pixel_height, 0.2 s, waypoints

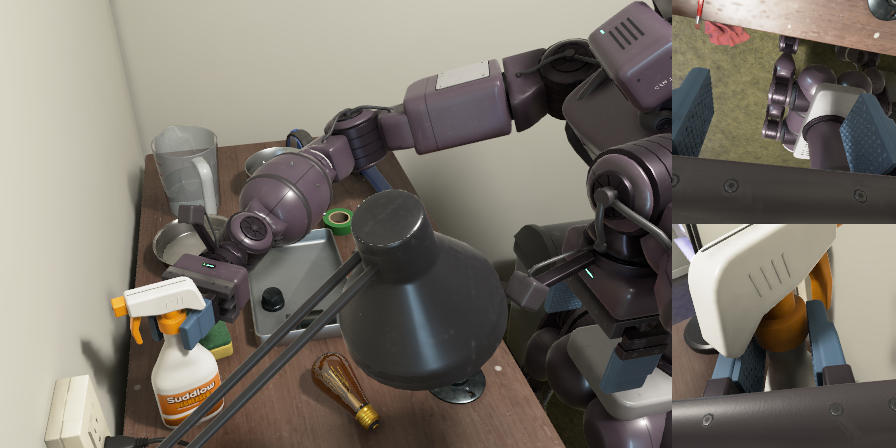R -192 522 506, -35 0 -94, -94 0 35, 32. L 245 433 407, 0 100 0, -21 0 98, 94. Camera 681, 0 59 81, 100 0 0

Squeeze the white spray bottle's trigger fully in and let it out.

R176327157500505500468 L591335248
